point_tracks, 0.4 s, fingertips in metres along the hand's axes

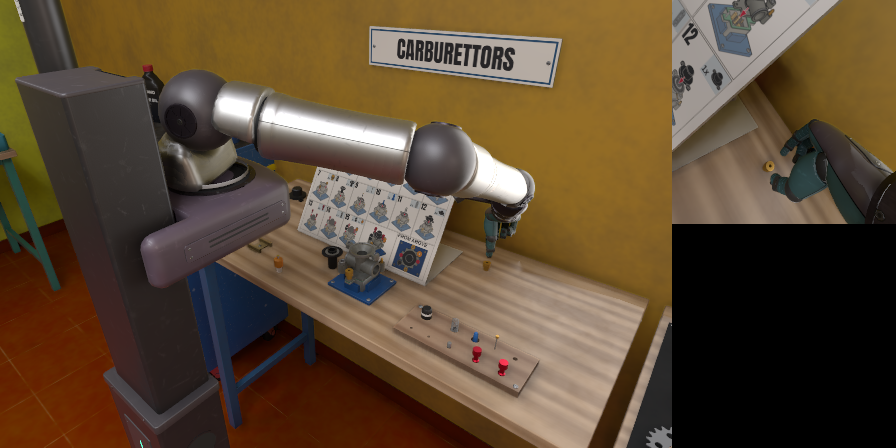R 365 56 1097, 2 88 48, 26 -47 84, 17, tips 15 24 124, 15 69 125, 6 44 74, -10 41 66, -22 39 59. Base. Camera 657, -2 -87 -48
0: (495.8, 201.1, 1.040)
1: (488.4, 250.3, 1.082)
2: (488.0, 242.4, 1.113)
3 thumb: (0.015, 0.024, 0.124)
4 index: (0.015, 0.069, 0.125)
5 middle: (0.006, 0.044, 0.074)
6 ring: (-0.010, 0.041, 0.066)
7 little: (-0.022, 0.039, 0.059)
base: (0.000, 0.000, 0.000)

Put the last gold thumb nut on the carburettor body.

0: (496.1, 205.1, 1.051)
1: (489.3, 253.7, 1.093)
2: (487.7, 245.5, 1.125)
4 index: (0.015, 0.070, 0.125)
6 ring: (-0.010, 0.041, 0.065)
7 little: (-0.021, 0.039, 0.058)
